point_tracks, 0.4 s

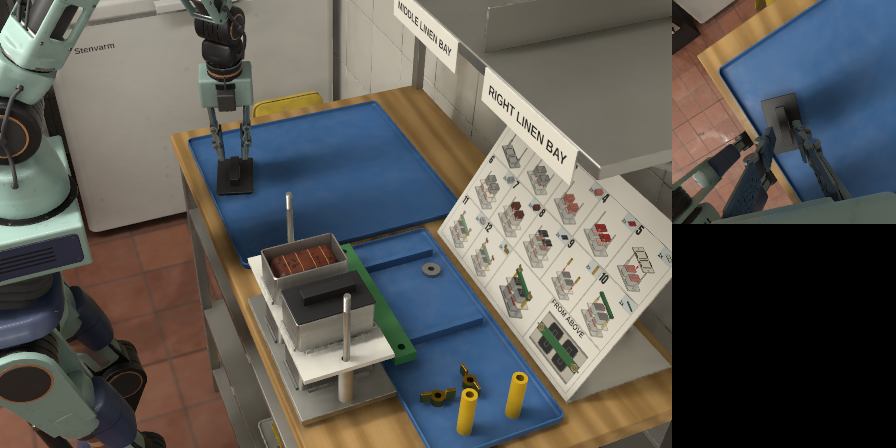R -202 -148 1580, -1 70 71, 99 -6 8, 32. Base. Camera 970, 0 -77 -64
0: (226.6, 97.6, 1.495)
1: (218.1, 148.1, 1.578)
2: (245.1, 146.6, 1.582)
base: (0.000, 0.000, 0.000)

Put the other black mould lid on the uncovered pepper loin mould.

0: (227.9, 110.2, 1.513)
1: (219.5, 159.3, 1.597)
2: (246.1, 158.1, 1.600)
